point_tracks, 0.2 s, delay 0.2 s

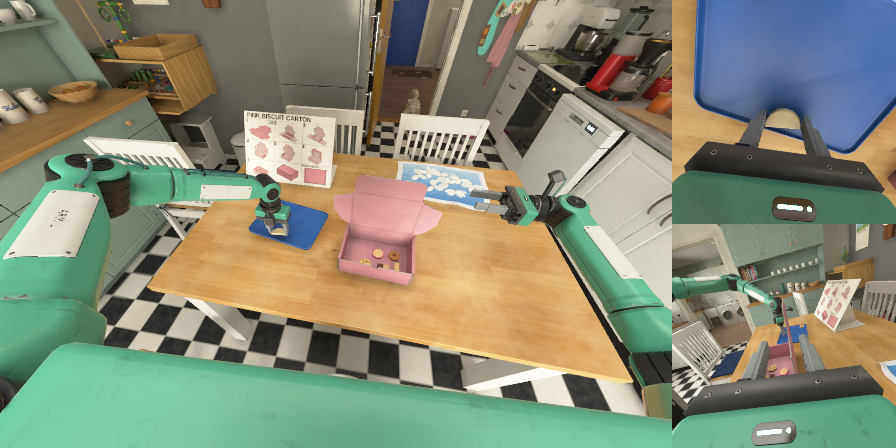R 393 -68 619, -97 -18 16, 24 -69 68, 45. L -219 25 854, -1 66 75, 98 13 -11, 52. Base. Head 6 49. Camera 687, 0 -66 -75
0: (525.2, 205.6, 0.600)
1: (479.5, 206.0, 0.597)
2: (474.9, 191.6, 0.641)
10: (271.0, 207.1, 0.764)
11: (286.6, 231.0, 0.850)
12: (268.5, 228.4, 0.858)
base: (0.000, 0.000, 0.000)
head: (0.108, 0.848)

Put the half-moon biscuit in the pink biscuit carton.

0: (525.4, 205.6, 0.599)
1: (479.6, 206.0, 0.596)
2: (475.0, 191.6, 0.640)
10: (281.4, 198.8, 0.705)
11: (296.7, 225.3, 0.791)
12: (278.1, 222.4, 0.799)
head: (0.106, 0.847)
